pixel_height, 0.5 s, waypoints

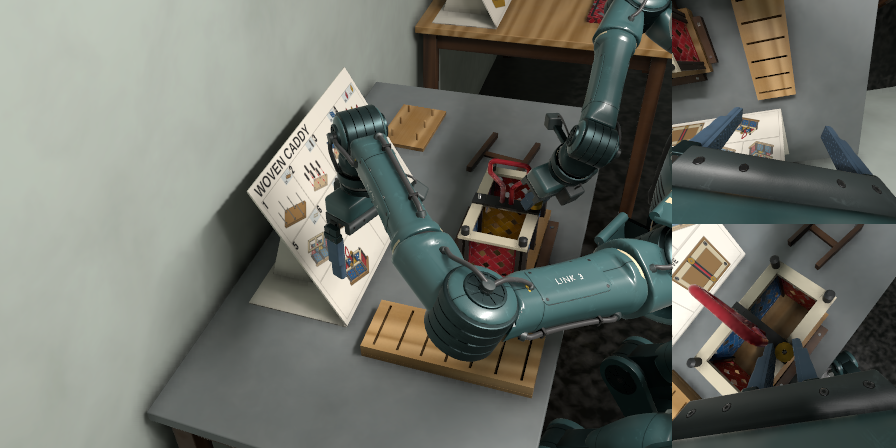R 293 828 1042, -24 85 46, 89 0 45, 25. L -9 740 837, 0 100 0, -70 0 -72, 110. Base. Camera 954, -5 63 77, 100 8 0

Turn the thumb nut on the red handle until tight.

R535198126500530500475 L366247214 B500500500
